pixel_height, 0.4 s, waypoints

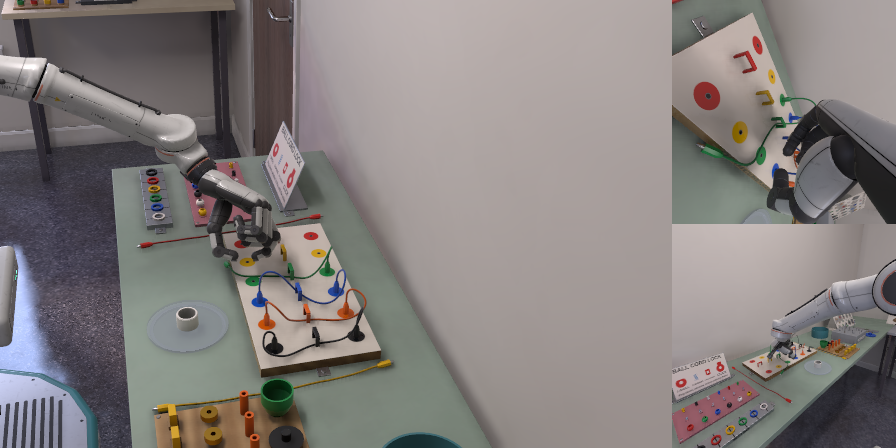R -151 930 1324, 8 79 -61, 99 1 13, 11, tips 25 43 154, 25 90 157, 9 61 105, -14 57 93, -31 56 84. Base. Camera 1002, 2 53 85, 100 -4 0

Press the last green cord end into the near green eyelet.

R242262068512489503493t499505500i501495500m499500500r500500500l500500500 B500500500
